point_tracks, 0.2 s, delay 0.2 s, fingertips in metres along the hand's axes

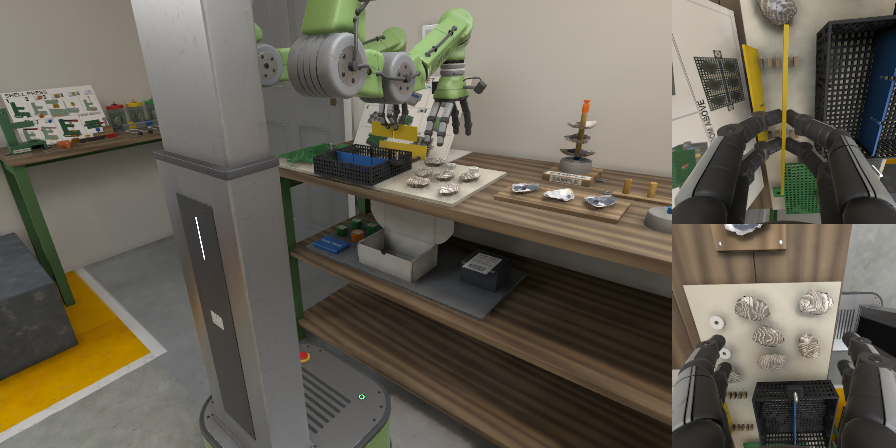R 299 -236 1074, 5 91 40, -69 32 -65, 126, tips 18 -74 147, 18 74 147, -18 74 147, -18 -74 147. L 193 -331 1363, 5 92 40, -75 30 -59, 0, tips 18 6 146, 18 -7 146, -18 -7 146, -18 6 146. Base. Camera 1180, -6 -92 -40
0: (450.4, 86.6, 1.026)
1: (461.1, 129.3, 1.122)
2: (433.0, 139.3, 1.027)
3 thumb: (0.018, -0.074, 0.147)
4 index: (0.018, 0.074, 0.147)
5 middle: (-0.018, 0.074, 0.147)
6 ring: (-0.018, -0.074, 0.147)
10: (392.4, 87.2, 1.315)
11: (390.2, 125.0, 1.357)
12: (394.2, 124.1, 1.369)
13 thumb: (0.018, 0.006, 0.146)
14 index: (0.018, -0.007, 0.146)
15 middle: (-0.018, -0.007, 0.146)
16 ring: (-0.018, 0.006, 0.146)
base: (0.000, 0.000, 0.000)

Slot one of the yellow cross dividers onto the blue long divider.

0: (450.2, 86.5, 1.026)
1: (461.0, 129.2, 1.121)
2: (432.9, 139.3, 1.027)
10: (380.2, 88.6, 1.289)
11: (377.8, 127.0, 1.335)
12: (383.4, 126.4, 1.339)
13 thumb: (0.018, -0.021, 0.128)
14 index: (0.018, 0.030, 0.118)
15 middle: (-0.018, 0.031, 0.118)
16 ring: (-0.018, -0.031, 0.118)
